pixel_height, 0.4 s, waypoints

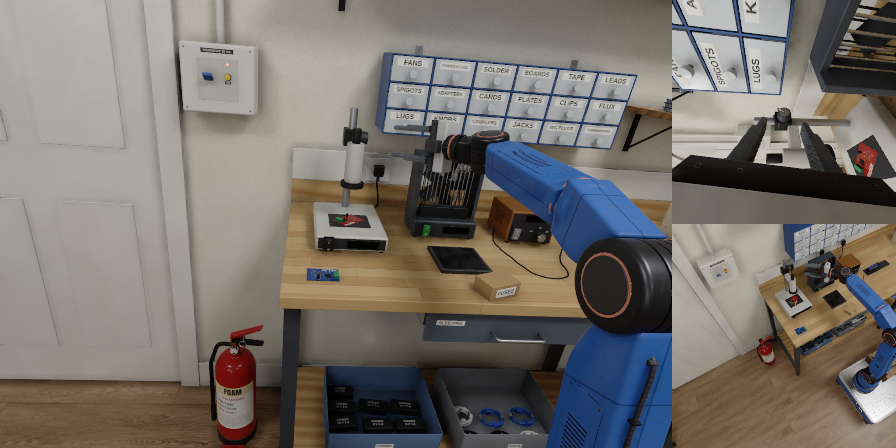R 195 218 1114, -66 12 74, 2 99 -14, 63. Camera 508, 3 40 92, 100 -8 0

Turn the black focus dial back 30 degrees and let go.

done
